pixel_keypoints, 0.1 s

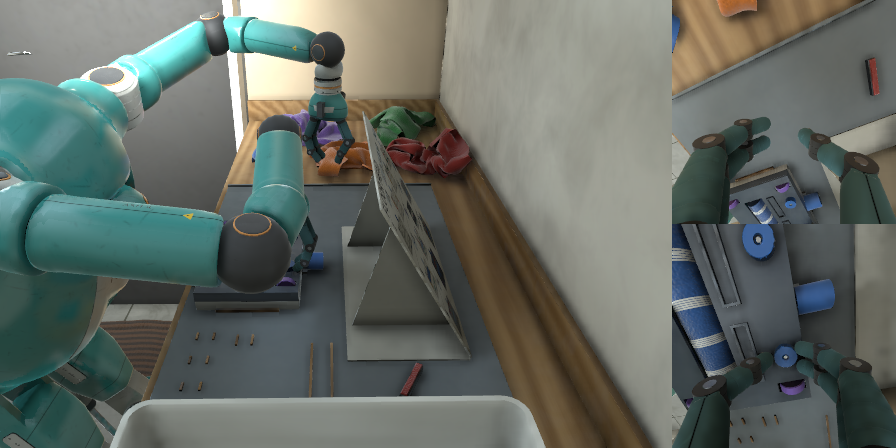R -90 65 998, 0 88 48, 99 6 -13, 24, tips 0 -21 145, 12 20 146, -12 22 147. L -17 -156 1249, 0 88 48, 90 20 -38, 30, tips 0 24 145, 12 -23 146, -12 -22 146. Base. Camera 606, 0 -87 -49

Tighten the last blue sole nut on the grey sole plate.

R447464500436550500463553499t500497501i500504500m500501500 L491320500502400499481394501t500499500i500500500m500501500 B500500500
